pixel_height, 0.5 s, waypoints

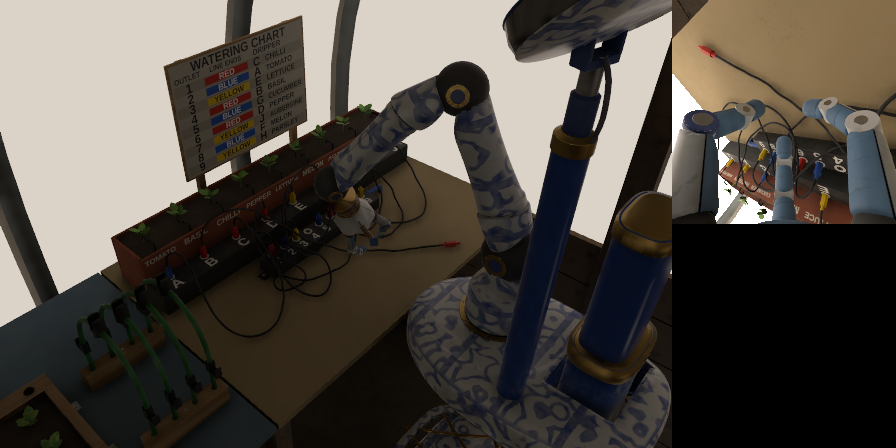R 63 923 1130, 33 87 38, -94 31 12, 44, tips 0 -30 146, 26 15 147, -26 15 147. Base. Camera 1037, -1 62 79, 100 1 0

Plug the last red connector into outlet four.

R435228073468489461501i501501500m499500500 B500500500
